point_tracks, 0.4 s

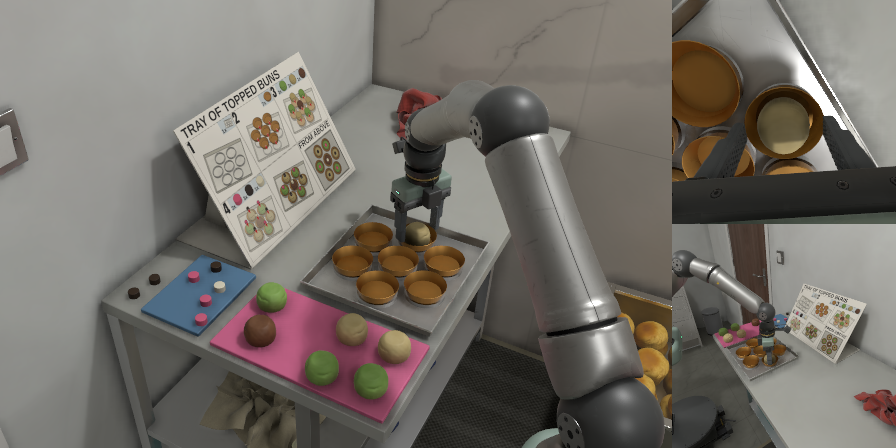R 163 9 1380, 0 81 59, 86 -30 41, 73. Base. Camera 863, 0 -81 -59
0: (421.2, 176.8, 1.309)
1: (397.6, 234.6, 1.361)
2: (435.4, 220.6, 1.399)
base: (0.000, 0.000, 0.000)

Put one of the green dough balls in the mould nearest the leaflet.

0: (417.7, 169.7, 1.293)
1: (393.9, 228.5, 1.345)
2: (432.3, 214.5, 1.383)
